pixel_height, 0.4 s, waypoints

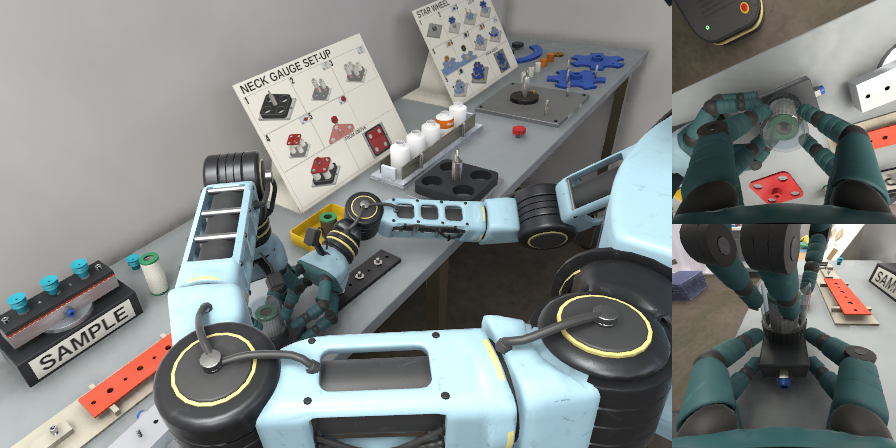R -125 571 588, -58 34 -74, -79 0 62, 41, tips 19 -29 131, 19 29 131, -19 33 131, -19 -33 131. L -148 519 557, 0 100 1, -88 0 -47, 27, tips 19 22 130, 19 -21 130, -19 -24 130, -19 25 130. Base. Camera 608, -5 56 83, 100 9 0

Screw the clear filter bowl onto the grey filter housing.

R287319037500500500501t500500500i500500500m500471491r500531490 L266310088501622500485t498482493i507531485m507537479r507461478 B500500500
